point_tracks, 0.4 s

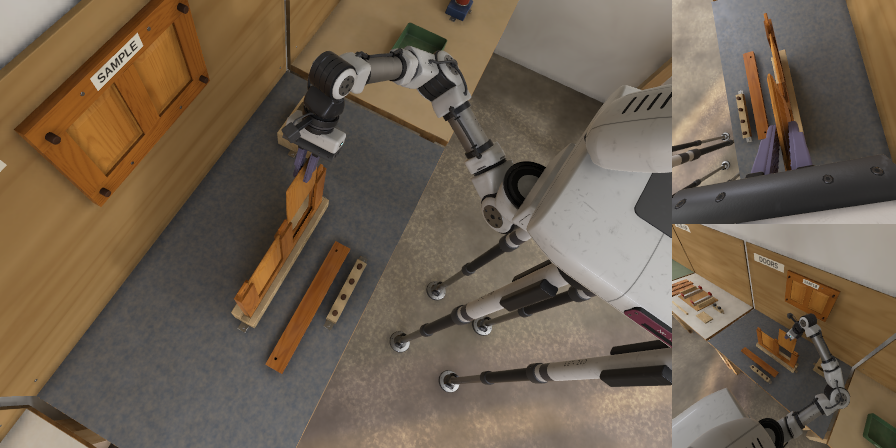R -70 -107 864, -29 68 67, -88 -47 10, 13. Base. Camera 1143, 9 -37 -92
0: (316.5, 124.6, 0.784)
1: (308.7, 176.0, 0.863)
2: (295.0, 168.8, 0.866)
base: (0.000, 0.000, 0.000)

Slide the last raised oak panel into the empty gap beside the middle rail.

0: (314.9, 142.1, 0.840)
1: (305.2, 187.6, 0.919)
2: (297.3, 183.5, 0.921)
